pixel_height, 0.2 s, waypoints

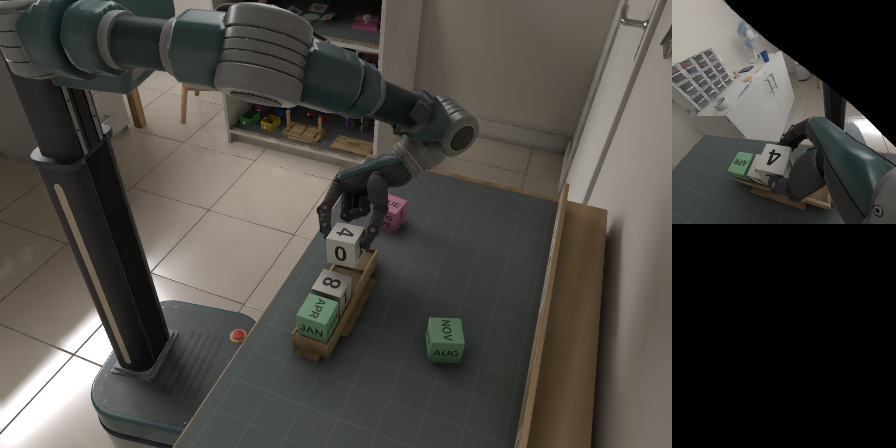R 18 541 598, -25 62 -75, -92 9 38, 39, tips 15 16 124, 24 70 125, 6 70 125, -10 43 56, -22 42 51. Base. Camera 658, 0 66 76, 100 -1 0

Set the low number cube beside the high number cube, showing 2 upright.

R344245098500501500485t501518497i499492498m499493498r500500500l501500500 B500500500
